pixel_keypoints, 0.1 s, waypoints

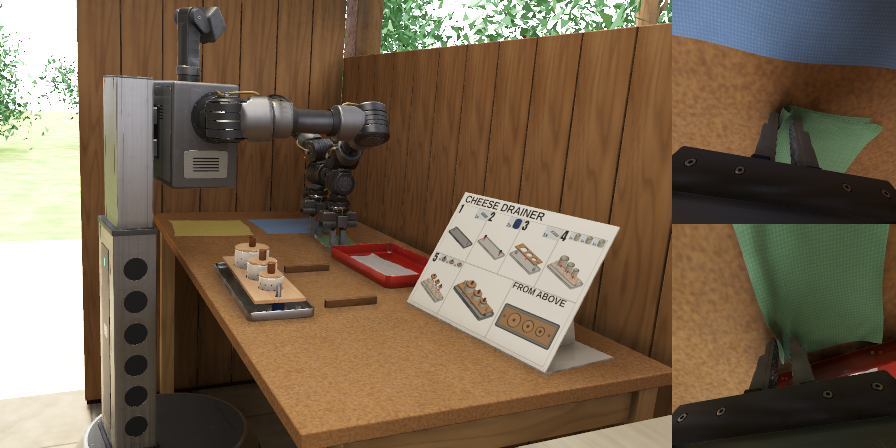R 1 78 1901, -5 98 19, 94 -2 33, 16. L -68 34 2103, -5 98 20, 94 -1 33, 16. Base. Camera 458, 6 -98 -19

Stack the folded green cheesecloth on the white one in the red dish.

R501480500495536501503537499 L481463501483514500476513501 B500500500
